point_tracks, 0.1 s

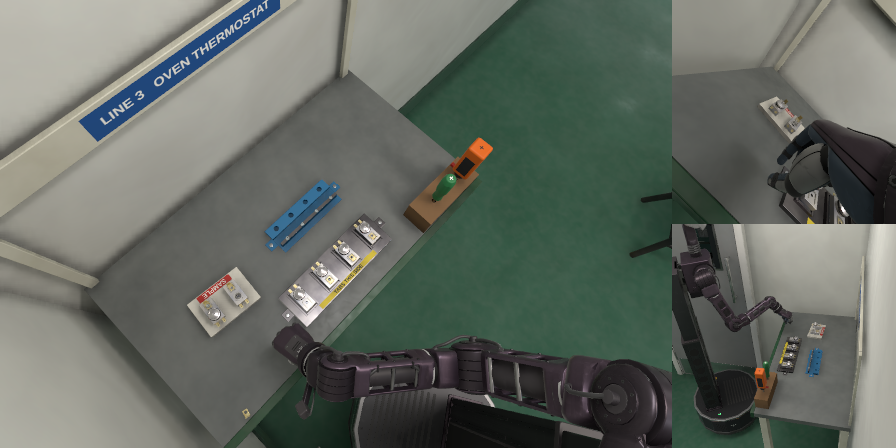R -100 260 881, -10 30 95, -78 -61 11, 6, tips 13 26 105, 13 52 106, 6 37 62, -8 33 55, -18 32 50. Base. Camera 1824, 6 -32 -95
0: (286.5, 345.9, 0.767)
1: (292.0, 351.1, 0.879)
2: (282.5, 343.0, 0.882)
3: (0.013, 0.026, 0.105)
4: (0.013, 0.052, 0.106)
5: (0.006, 0.037, 0.062)
6: (-0.008, 0.033, 0.055)
7: (-0.018, 0.032, 0.050)
base: (0.000, 0.000, 0.000)

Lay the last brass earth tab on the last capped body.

0: (266.7, 375.8, 0.753)
1: (276.0, 377.4, 0.865)
2: (265.7, 370.0, 0.868)
4: (0.013, 0.053, 0.105)
6: (-0.008, 0.034, 0.055)
7: (-0.018, 0.032, 0.049)
